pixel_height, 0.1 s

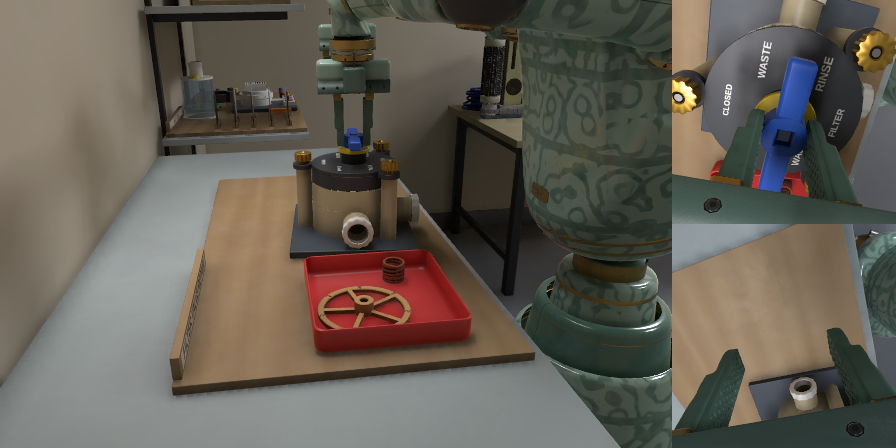R 21 153 1131, 0 100 0, 100 0 3, 65. L 25 197 863, 1 100 1, 100 -1 3, 31. Base. Camera 372, -1 37 93, 100 2 0

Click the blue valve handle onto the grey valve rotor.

R347086219500500500500 L353134179500500500469 B500500500
